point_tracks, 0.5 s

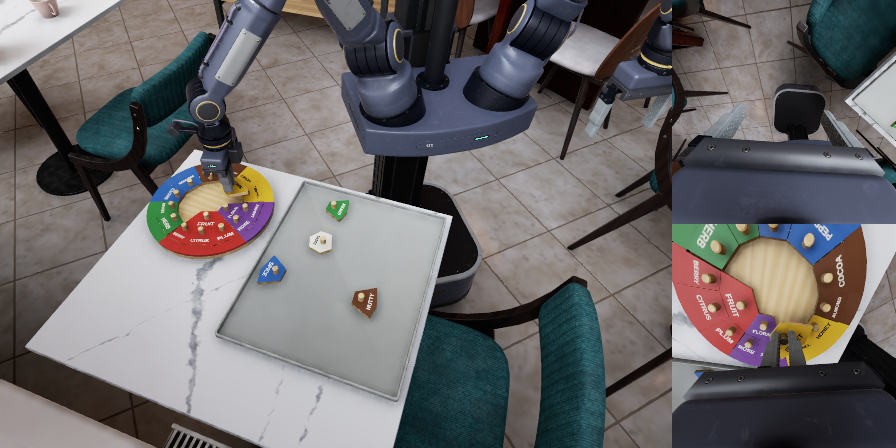R -244 -92 997, 0 64 77, 8 -77 63, 11. L 527 -185 810, 0 64 77, -98 17 -14, 110. Base. Camera 1532, 0 -64 -77
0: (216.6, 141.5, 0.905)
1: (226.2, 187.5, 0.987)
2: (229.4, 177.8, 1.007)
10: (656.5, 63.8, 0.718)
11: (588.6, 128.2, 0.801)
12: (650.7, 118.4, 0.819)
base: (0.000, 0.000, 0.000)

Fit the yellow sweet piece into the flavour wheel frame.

0: (213.3, 147.0, 0.927)
1: (221.8, 191.0, 1.011)
2: (226.8, 182.7, 1.028)
10: (656.4, 63.8, 0.718)
11: (588.5, 128.3, 0.801)
12: (650.7, 118.4, 0.819)
